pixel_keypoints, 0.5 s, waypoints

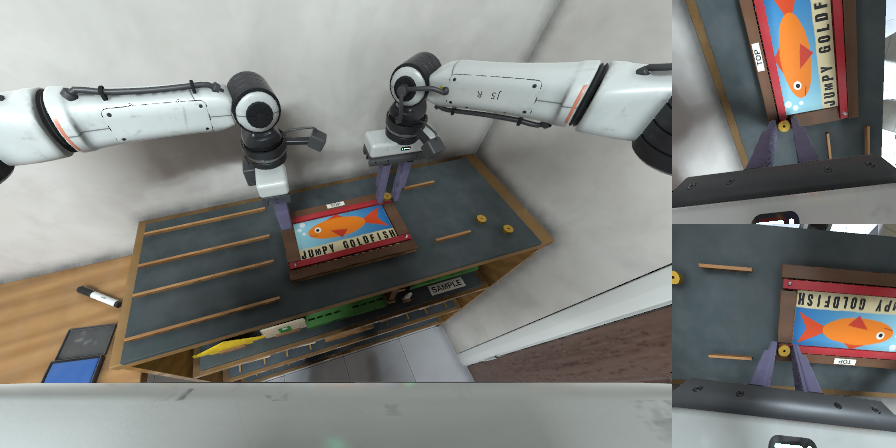R 121 -67 592, 0 58 81, -98 17 -12, 27. L -112 -14 553, 0 58 81, 23 79 -57, 27. Base. Head 0 54. Camera 488, 0 -58 -81

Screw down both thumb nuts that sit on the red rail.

R560394500551445518550467482 L437429501459492521438487481 B500500500 E499500
